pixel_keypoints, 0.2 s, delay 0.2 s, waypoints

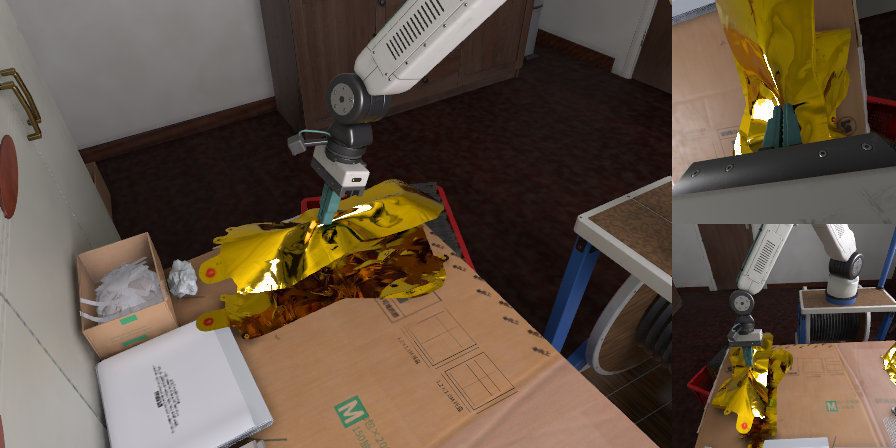R -19 -15 888, -25 83 50, -46 -55 69, 2. Camera 688, -7 -75 -65

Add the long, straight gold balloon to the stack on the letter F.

R505442561495528557488517560
